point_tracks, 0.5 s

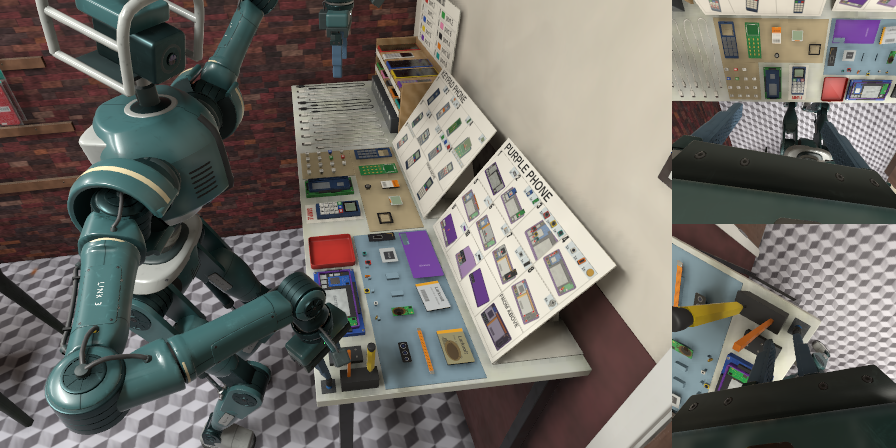R -9 266 813, 22 73 65, -67 59 -45, 26. L 10 -385 1025, 2 76 65, -11 65 -75, 110. Base. Camera 776, -2 -76 -65
0: (314.5, 327.4, 0.736)
1: (338.3, 355.0, 0.823)
2: (322.0, 373.0, 0.803)
10: (338.5, 6.5, 0.947)
11: (336.4, 71.8, 0.976)
12: (341.8, 51.7, 1.074)
base: (0.000, 0.000, 0.000)

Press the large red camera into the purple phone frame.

0: (331.4, 292.4, 0.793)
1: (350.4, 331.7, 0.865)
2: (331.9, 328.3, 0.878)
10: (338.7, 6.7, 0.947)
11: (336.5, 71.9, 0.976)
12: (341.9, 51.9, 1.074)
